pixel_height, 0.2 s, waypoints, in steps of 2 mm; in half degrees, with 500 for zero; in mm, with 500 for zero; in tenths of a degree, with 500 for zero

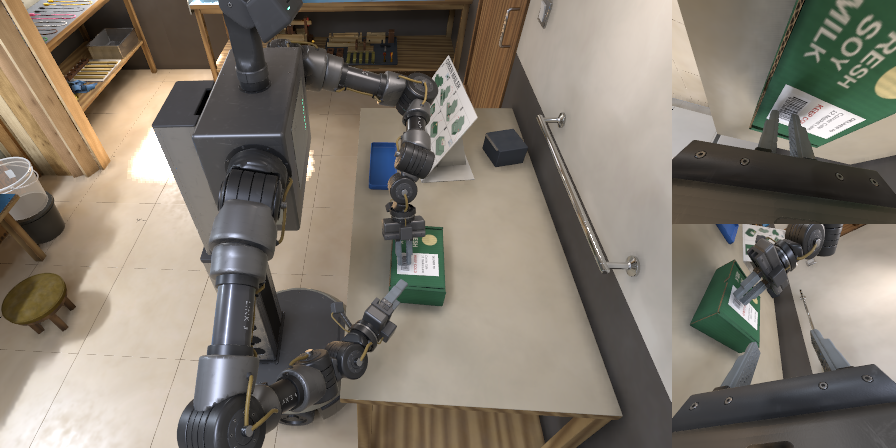R 104 853 551, 60 8 79, 16 -99 -2, 72. L 146 950 728, 4 88 -47, 100 0 7, 15. Base. Camera 1821, -3 74 68, 100 5 0

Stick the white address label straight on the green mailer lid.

R396294484 L405245453500500500540 B500500500
